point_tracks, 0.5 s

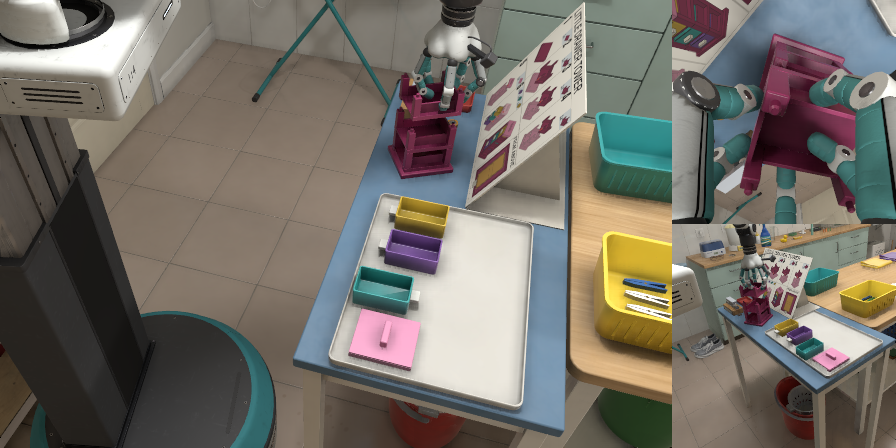R 212 -259 1189, -3 71 70, -92 -30 26, 56, tips 0 -37 145, 41 -11 146, 17 23 143, -23 35 146, -35 -11 145. Base. Camera 830, 3 -70 -71
0: (453.2, 34.1, 1.105)
1: (461.7, 95.7, 1.179)
2: (424.5, 86.4, 1.199)
3: (0.000, -0.037, 0.145)
4: (0.041, -0.011, 0.146)
5: (0.017, 0.023, 0.143)
6: (-0.023, 0.035, 0.146)
7: (-0.035, -0.011, 0.145)
base: (0.000, 0.000, 0.000)

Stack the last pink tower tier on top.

0: (451.6, 38.4, 1.111)
1: (456.4, 98.2, 1.188)
2: (426.8, 90.7, 1.204)
3: (0.001, -0.033, 0.144)
4: (0.023, -0.007, 0.141)
5: (0.016, 0.022, 0.142)
6: (-0.015, 0.019, 0.140)
7: (-0.029, -0.005, 0.143)
